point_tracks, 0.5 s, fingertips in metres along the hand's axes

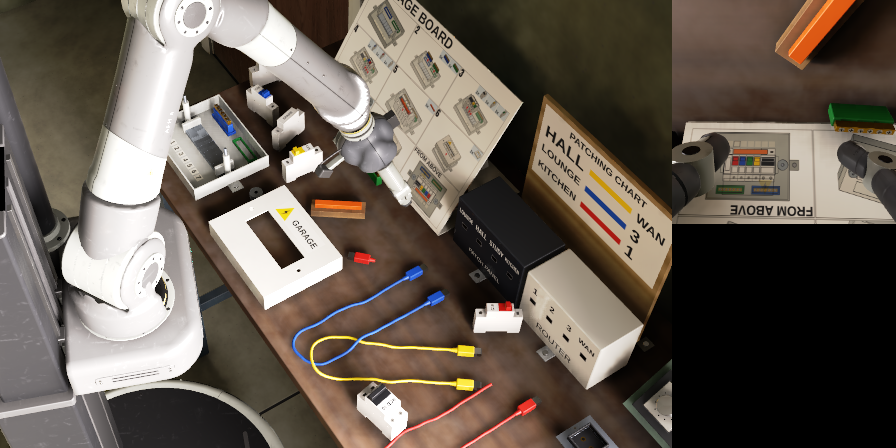R 93 -86 1897, 32 44 84, -49 -68 54, 83, tips 0 -54 176, 30 123 158, 0 52 178, -30 124 157. Camera 1521, 0 -62 -79
0: (367.0, 142.5, 1.796)
1: (401.4, 194.7, 1.869)
2: (372.2, 157.3, 1.925)
3 thumb: (0.000, -0.054, 0.176)
4 index: (0.030, 0.123, 0.158)
5 middle: (0.000, 0.052, 0.178)
6 ring: (-0.030, 0.124, 0.157)

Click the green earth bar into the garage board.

0: (348.7, 115.7, 1.847)
1: (384.2, 167.0, 1.919)
2: (356.6, 130.8, 1.975)
4 index: (0.030, 0.125, 0.156)
5 middle: (0.000, 0.053, 0.178)
